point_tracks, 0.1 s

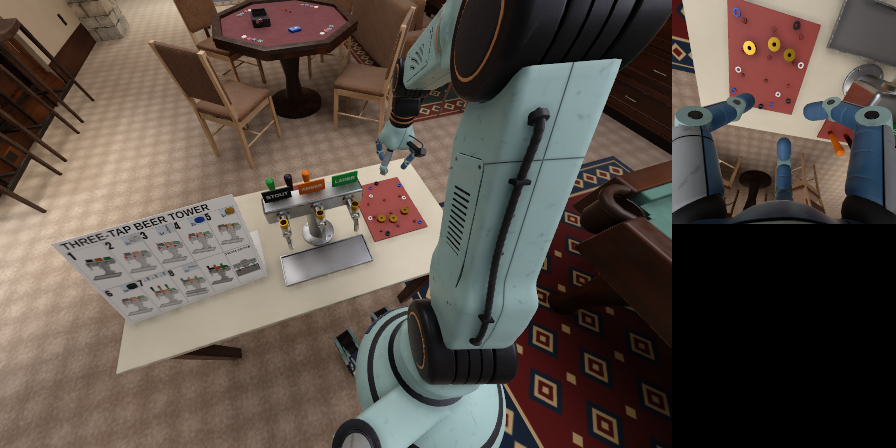R 165 -181 696, 0 53 85, -100 1 -1, 57, tips 0 -45 145, 28 16 134, -28 16 134. Base. Camera 741, 0 -53 -85
0: (397.1, 130.7, 0.595)
1: (400.3, 164.6, 0.697)
2: (375.7, 164.8, 0.696)
3: (0.000, -0.045, 0.145)
4: (0.028, 0.016, 0.134)
5: (-0.028, 0.016, 0.134)
base: (0.000, 0.000, 0.000)

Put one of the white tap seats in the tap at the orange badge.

0: (392.9, 140.1, 0.646)
1: (393.5, 170.9, 0.747)
2: (376.3, 169.7, 0.750)
3: (0.000, -0.033, 0.134)
4: (0.019, 0.011, 0.132)
5: (-0.019, 0.011, 0.132)
